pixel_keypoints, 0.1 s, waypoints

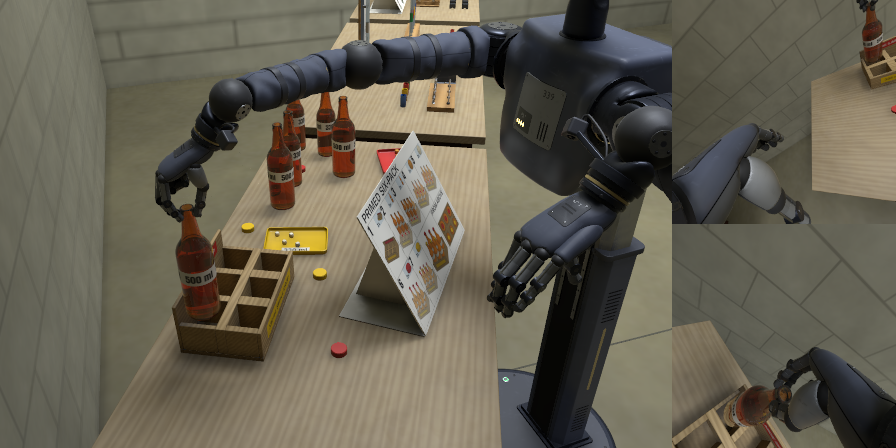R -272 -23 1131, 2 84 54, -97 15 -19, 16, tips 18 29 124, 25 59 125, 8 61 125, -10 43 56, -22 42 51. L 257 80 797, 2 84 54, 94 -20 27, 96, tips 15 12 123, 21 -106 124, 4 -106 125, -13 -107 122, -28 -104 102. Base. Camera 903, -2 -84 -54

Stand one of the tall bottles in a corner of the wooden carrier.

R341394503357482501345484503t500523492i499495498m497482490r500500500l501499501 L715471500737575500660606500 B500500500
